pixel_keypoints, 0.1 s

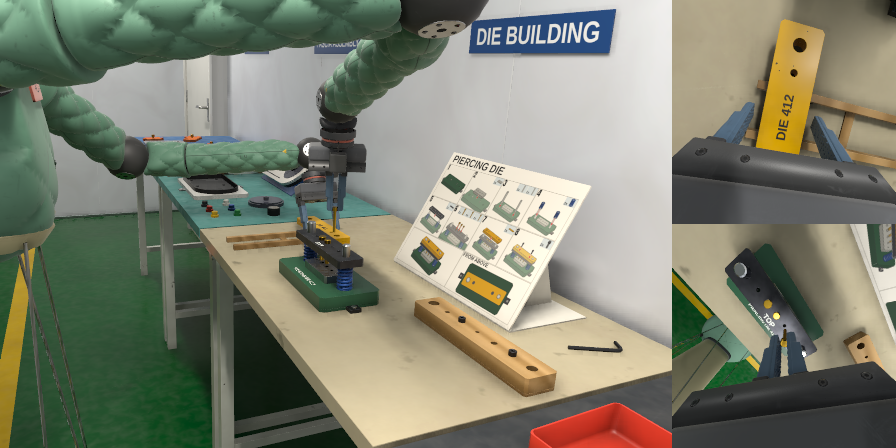R -2 -40 1182, -4 94 35, 100 3 5, 10. L -39 9 1598, 15 98 -12, -90 8 -43, 80. Base. Camera 1315, 4 -96 -26

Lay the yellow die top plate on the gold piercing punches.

R501387503493474502502474502 L479439500
